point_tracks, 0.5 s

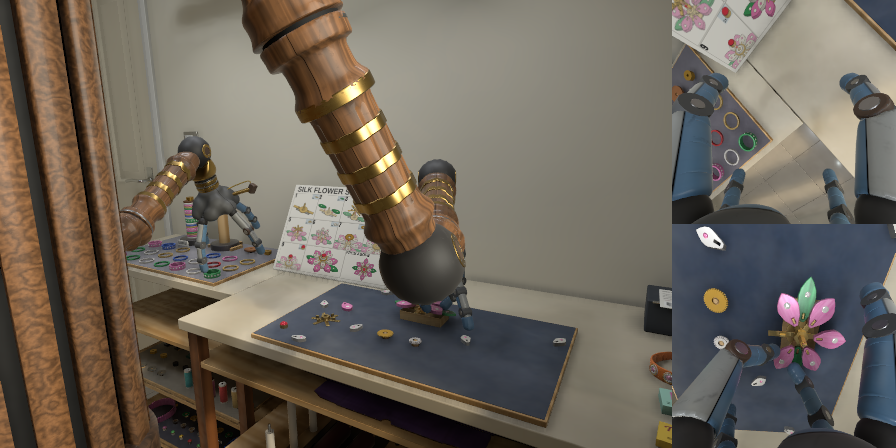R 225 179 1034, 4 98 21, 96 -10 27, 22, tips 0 -21 179, 131 0 169, 0 21 179, -131 0 169. L -297 58 1306, 22 85 48, 83 9 -55, 195, tips 0 110 179, 110 0 179, 0 -110 179, -110 0 179. Base. Camera 470, -4 -98 -21
0: (435.3, 251.2, 1.009)
1: (426.4, 304.0, 1.028)
2: (443.3, 301.3, 1.040)
3: (0.000, -0.021, 0.179)
4: (0.131, 0.000, 0.169)
5: (0.000, 0.021, 0.179)
6: (-0.131, 0.000, 0.169)
10: (215.6, 206.6, 1.249)
11: (258.3, 247.8, 1.247)
12: (204.6, 239.1, 1.365)
13: (0.000, 0.110, 0.179)
14: (0.110, 0.000, 0.179)
15: (0.000, -0.110, 0.179)
16: (-0.110, 0.000, 0.179)
base: (0.000, 0.000, 0.000)

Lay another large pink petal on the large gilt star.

0: (435.5, 251.3, 1.009)
1: (426.5, 304.1, 1.028)
2: (443.5, 301.4, 1.040)
3: (0.000, -0.022, 0.179)
5: (0.000, 0.022, 0.179)
